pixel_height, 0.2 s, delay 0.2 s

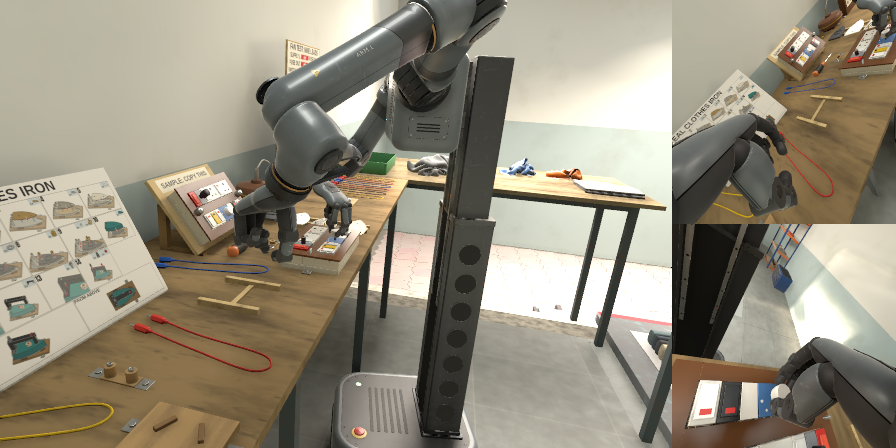R 23 382 1168, -1 100 -3, 68 -2 -73, 18, tips 17 28 123, 25 61 125, 6 62 125, -13 42 56. L -92 262 642, 0 100 1, 74 0 -67, 11, tips 17 -27 108, 26 -66 109, 6 -44 75, -13 -40 67. Base. Camera 463, 2 30 95, 100 -6 0

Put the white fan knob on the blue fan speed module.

R335231074500499500485t501514496i500494498m500492497r500501500 L267257201t500500500i500500500m500500500r500500500 B500500500
